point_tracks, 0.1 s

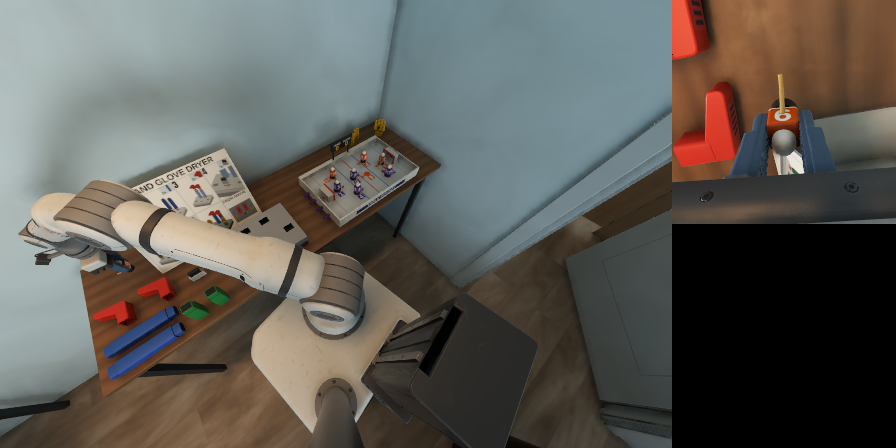R -702 136 739, 0 53 85, -54 -71 44, 23. Base. Head -49 58. Camera 1584, 0 -53 -85
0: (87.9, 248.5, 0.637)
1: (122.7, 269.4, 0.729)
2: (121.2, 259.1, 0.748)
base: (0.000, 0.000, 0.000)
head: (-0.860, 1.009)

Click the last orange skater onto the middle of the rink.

0: (85.1, 238.4, 0.611)
1: (121.3, 258.7, 0.709)
2: (120.5, 253.7, 0.718)
